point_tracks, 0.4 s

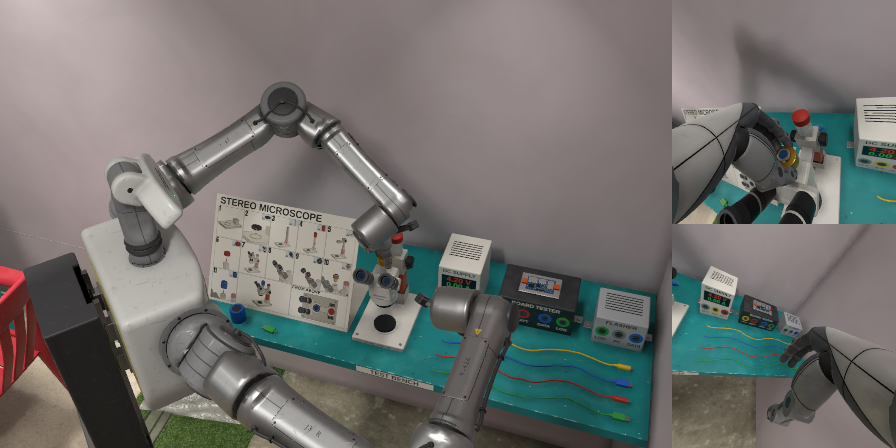R 291 252 1377, 6 78 62, 78 -43 46, 69, tips 12 8 134, 26 94 136, 7 94 135, -11 44 71. L 118 80 1687, 28 69 67, 29 60 -74, 28, tips 15 -27 134, 26 -70 135, 7 -72 135, -11 -47 60. Base. Camera 1362, -7 -78 -62
0: (486.7, 307.6, 1.302)
1: (466.3, 361.9, 1.356)
2: (497.0, 338.9, 1.398)
3: (0.012, 0.008, 0.134)
4: (0.026, 0.094, 0.136)
5: (0.007, 0.094, 0.135)
6: (-0.011, 0.044, 0.071)
10: (371.8, 221.7, 1.607)
11: (387.2, 262.1, 1.669)
12: (380.5, 249.6, 1.705)
13: (0.015, -0.027, 0.134)
14: (0.026, -0.070, 0.135)
15: (0.007, -0.072, 0.135)
16: (-0.011, -0.047, 0.060)
base: (0.000, 0.000, 0.000)

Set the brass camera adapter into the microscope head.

0: (486.8, 307.5, 1.302)
1: (466.4, 361.8, 1.357)
2: (497.1, 338.8, 1.398)
3: (0.012, 0.009, 0.134)
4: (0.026, 0.093, 0.136)
10: (372.0, 221.3, 1.606)
11: (387.7, 262.3, 1.667)
12: (380.4, 248.9, 1.705)
13: (0.014, -0.025, 0.134)
14: (0.026, -0.072, 0.136)
15: (0.007, -0.074, 0.136)
